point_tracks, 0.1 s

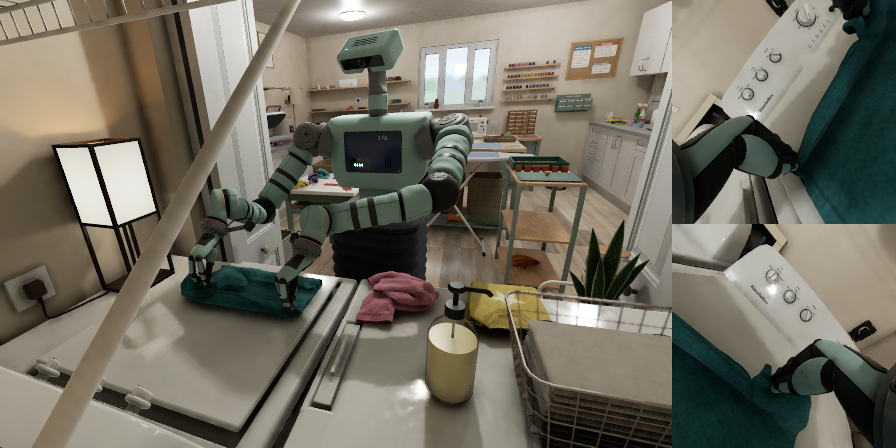R -315 138 785, -1 98 19, -38 17 -91, 0, tips 13 35 106, 19 44 106, 3 40 105. L -107 180 733, -1 98 19, 55 -16 82, 0, tips 13 -33 105, 18 -43 106, 2 -39 104. Base. Camera 470, -6 -93 -35
0: (200.8, 231.6, 0.762)
1: (207.2, 278.9, 0.794)
2: (201.0, 281.7, 0.776)
3: (0.013, 0.035, 0.106)
4: (0.019, 0.044, 0.106)
5: (0.003, 0.040, 0.105)
10: (286.6, 251.6, 0.710)
11: (290.5, 301.5, 0.741)
12: (284.5, 304.7, 0.725)
13: (0.013, -0.033, 0.105)
14: (0.018, -0.043, 0.106)
15: (0.002, -0.039, 0.104)
base: (0.000, 0.000, 0.000)

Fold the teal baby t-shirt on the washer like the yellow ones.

0: (208.4, 226.2, 0.784)
1: (212.9, 273.2, 0.812)
2: (206.8, 275.5, 0.793)
3: (0.015, 0.061, 0.094)
4: (0.016, 0.025, 0.098)
5: (0.004, 0.032, 0.101)
10: (289.7, 248.6, 0.722)
11: (292.3, 298.9, 0.748)
12: (286.4, 301.7, 0.732)
13: (0.015, -0.058, 0.094)
14: (0.016, -0.026, 0.098)
15: (0.004, -0.035, 0.102)
